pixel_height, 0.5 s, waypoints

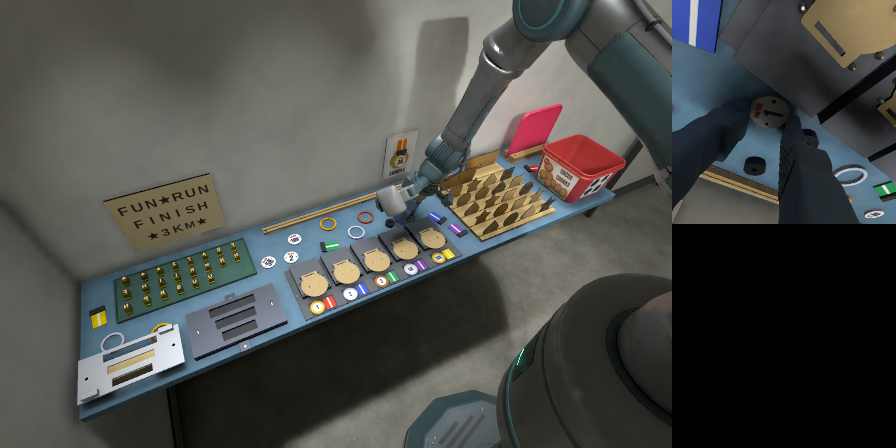R 182 718 696, -29 95 9, -63 -11 -77, 33. Base. Camera 733, 0 73 68, 100 0 0

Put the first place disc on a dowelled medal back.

R400214026499500501494 B500500500
